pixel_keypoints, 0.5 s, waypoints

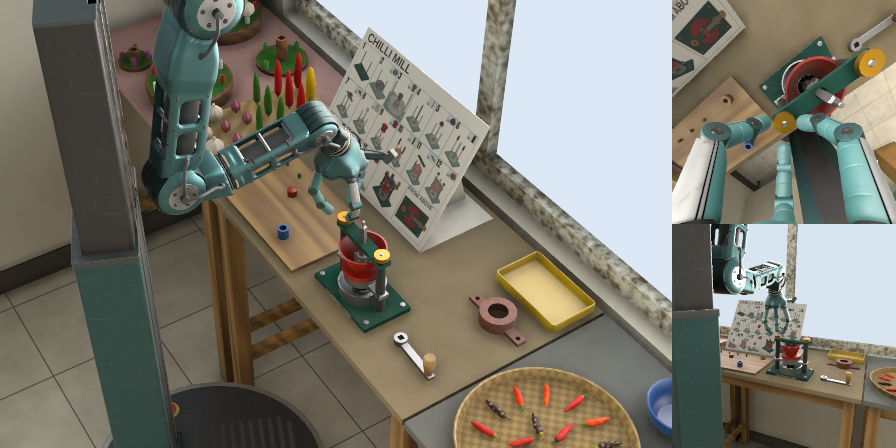R 14 -32 2104, 5 77 63, -56 54 -62, 36, tips 0 -26 152, 23 13 152, -23 13 153. Base. Camera 1590, 0 -73 -68

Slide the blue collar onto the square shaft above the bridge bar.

R465369520470430522462453522t500501500i499499500m501499499
